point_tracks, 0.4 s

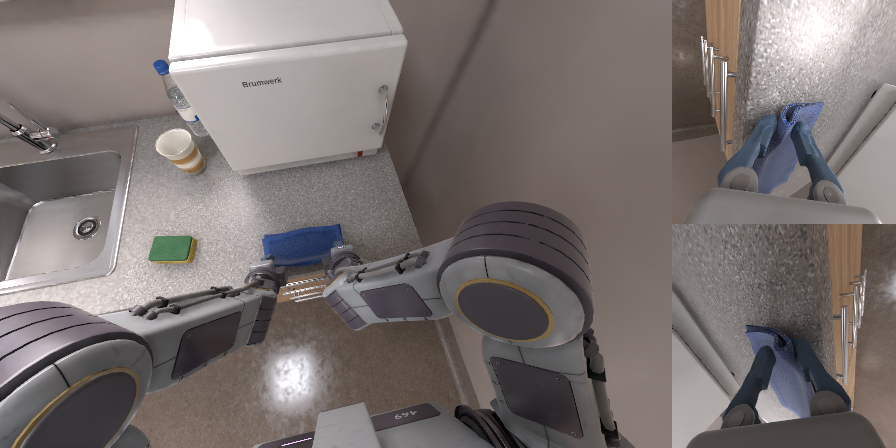R 9 70 587, -11 -20 97, 16 96 21, 21. L -158 101 573, -11 -20 97, -16 -96 -21, 17. Base. Camera 1508, 0 -39 -92
0: (346.5, 270.3, 0.470)
1: (337.5, 243.6, 0.582)
2: (340.1, 259.1, 0.591)
10: (259.7, 287.8, 0.456)
11: (267.7, 257.6, 0.569)
12: (271.1, 272.0, 0.577)
base: (0.000, 0.000, 0.000)

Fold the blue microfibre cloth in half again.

0: (348.2, 274.2, 0.450)
1: (338.1, 242.7, 0.561)
2: (341.8, 264.9, 0.573)
10: (257.5, 292.7, 0.436)
11: (265.3, 256.3, 0.547)
12: (270.7, 279.3, 0.559)
